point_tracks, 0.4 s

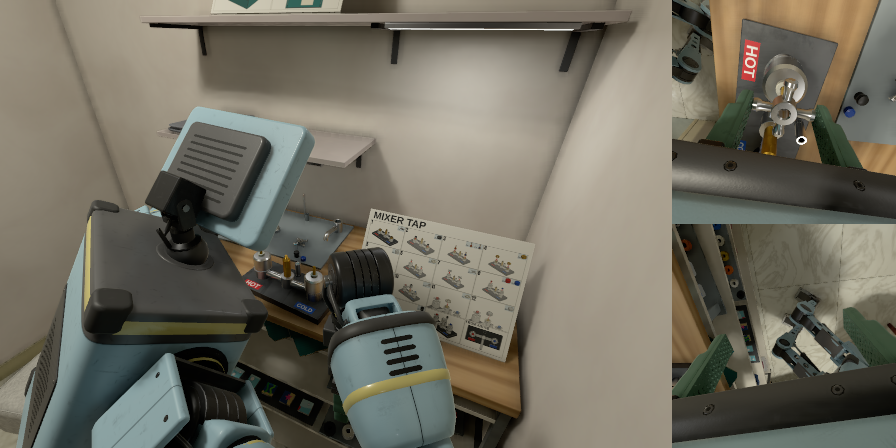R 26 247 508, -2 86 51, -30 48 -83, 110. L -231 48 957, -2 86 51, 50 -44 75, 59. Base. Camera 687, 1 -86 -51
0: (355.0, 324.1, 0.447)
1: (360.8, 344.3, 0.562)
2: (339.9, 416.2, 0.454)
10: (254.1, 203.7, 0.896)
11: (267.3, 233.0, 0.987)
12: (249.6, 245.4, 0.928)
base: (0.000, 0.000, 0.000)

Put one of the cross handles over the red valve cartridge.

0: (354.9, 324.4, 0.447)
1: (360.7, 344.5, 0.562)
2: (339.8, 416.5, 0.454)
10: (255.0, 206.6, 0.902)
11: (267.0, 236.1, 0.989)
12: (251.6, 247.0, 0.937)
